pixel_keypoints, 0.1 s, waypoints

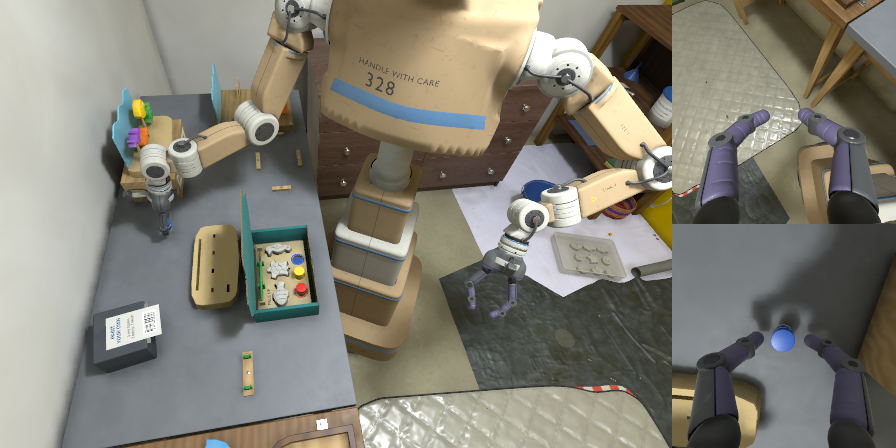R -491 -4 1084, -23 62 75, -25 -78 57, 47, tips 0 -32 146, 0 32 147. L 343 197 877, -32 92 24, -91 -37 20, 33, tips 0 25 146, 0 -25 147. Base. Camera 926, 7 -60 -80

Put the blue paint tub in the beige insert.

R325456502330509504330486499t500500500i500500500 L667556500636618499655630501t500500500i500500500 B500500500
